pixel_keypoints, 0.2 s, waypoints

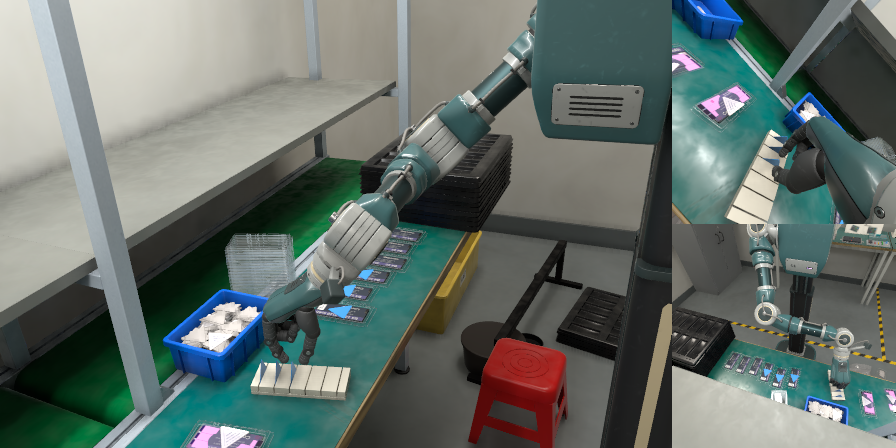R -64 199 878, 6 91 42, -98 -1 18, 5, tips 15 32 124, 16 62 125, 6 43 74, -9 40 65, -21 40 59. Base. Camera 598, -6 -91 -42

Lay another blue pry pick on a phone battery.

R449601503464702504451701503t500502499i500500500m500500501r500500501l501499500
